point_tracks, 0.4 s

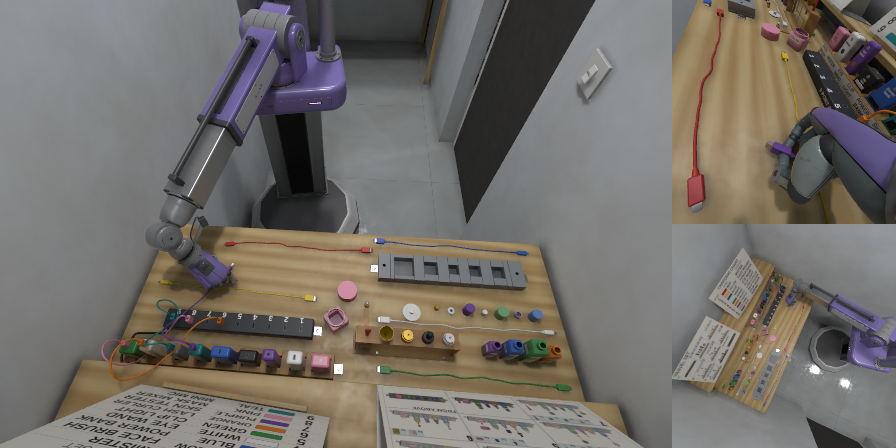R -323 146 971, 1 27 96, 75 63 -19, 0, tips 18 37 104, 19 57 104, 7 31 73, -8 28 66, -17 31 57. Base. Camera 891, -2 -55 -83
0: (211.2, 266.0, 0.855)
1: (224.1, 269.8, 0.973)
2: (228.7, 274.2, 0.969)
3: (0.018, 0.037, 0.104)
4: (0.019, 0.057, 0.104)
5: (0.007, 0.031, 0.073)
6: (-0.008, 0.028, 0.066)
7: (-0.017, 0.031, 0.057)
base: (0.000, 0.000, 0.000)

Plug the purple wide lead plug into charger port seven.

0: (225.9, 276.4, 0.854)
1: (226.7, 268.8, 0.969)
2: (231.1, 274.1, 0.972)
3: (0.018, 0.041, 0.101)
4: (0.020, 0.052, 0.100)
5: (0.007, 0.032, 0.073)
6: (-0.008, 0.029, 0.065)
7: (-0.016, 0.031, 0.060)
